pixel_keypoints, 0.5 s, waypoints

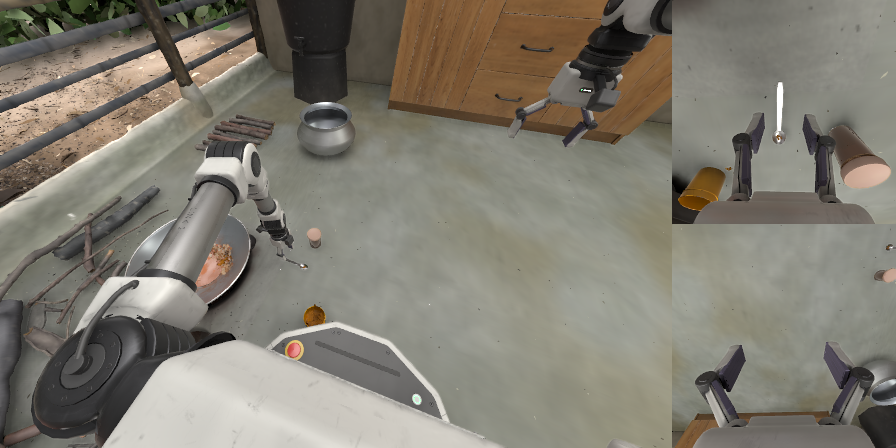R 436 -182 485, 0 61 80, -95 -25 20, 96. L -210 117 953, 3 61 79, 41 -73 55, 50. Camera 902, 0 -60 -80

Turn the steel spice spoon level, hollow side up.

R748281500729381500670366500 L443511484453526485445546485
